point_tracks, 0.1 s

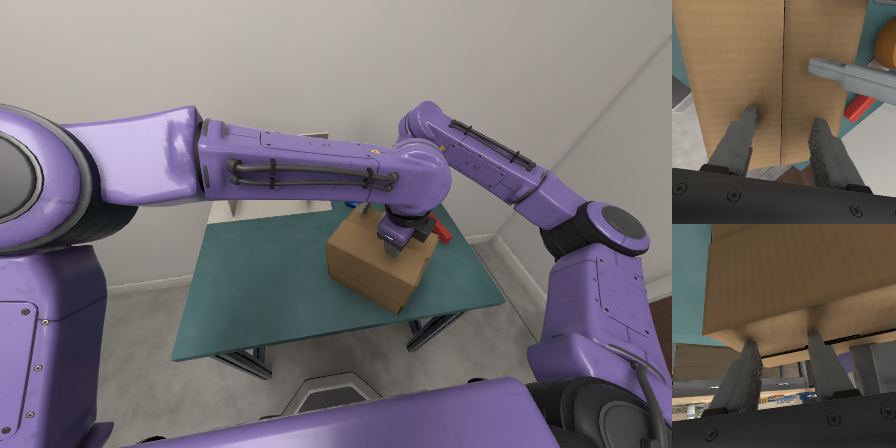R 87 -22 515, -44 87 25, 76 50 -42, 45. L 133 33 461, 18 45 88, 62 -74 25, 50. Base. Head -8 50. Camera 573, 0 -64 -77
0: (399.4, 165.2, 0.485)
1: (361.6, 207.0, 0.528)
2: (384.8, 220.6, 0.501)
10: (405.3, 210.2, 0.356)
11: (409.0, 226.5, 0.470)
12: (390.2, 252.4, 0.453)
base: (0.000, 0.000, 0.000)
head: (-0.141, 0.872)

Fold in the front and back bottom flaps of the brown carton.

0: (399.0, 166.3, 0.489)
1: (361.5, 207.8, 0.532)
2: (384.4, 221.3, 0.505)
10: (410.6, 205.3, 0.372)
11: (409.4, 227.7, 0.486)
12: (388.9, 254.3, 0.456)
